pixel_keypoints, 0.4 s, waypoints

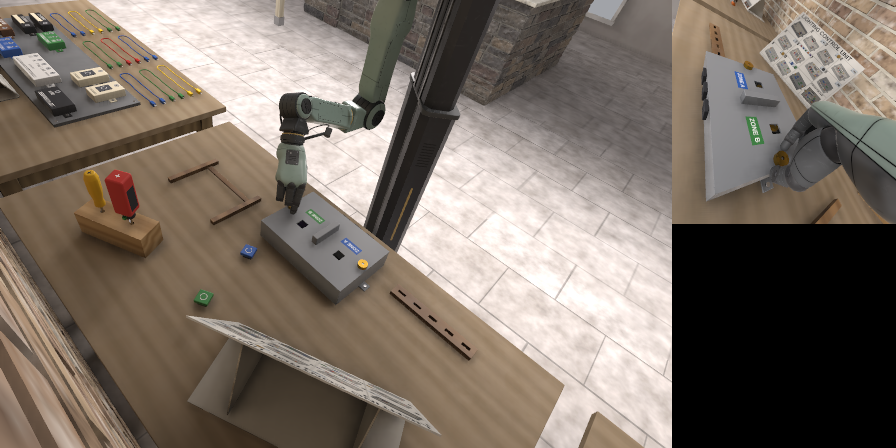R -120 -59 1093, -17 73 66, 5 68 -73, 17, tips 19 30 149, 20 82 150, 8 52 89, -13 48 80. Base. Camera 835, 17 -69 -71

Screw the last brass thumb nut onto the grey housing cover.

R460414500456462496456472502t500500500i499500500m500500499r500500500 B500500500
